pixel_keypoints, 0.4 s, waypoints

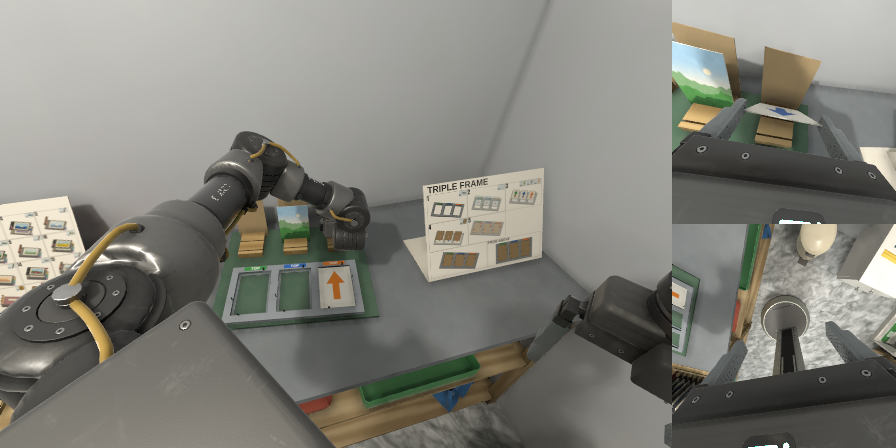R 274 169 297, 0 75 66, 74 44 -50, 110. L 13 -9 903, -9 -18 98, 100 -6 8, 100. Head 42 41. Camera 732, 0 -75 -66

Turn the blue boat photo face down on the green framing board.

R853651506694679504845815505 L508545518521534517487537519
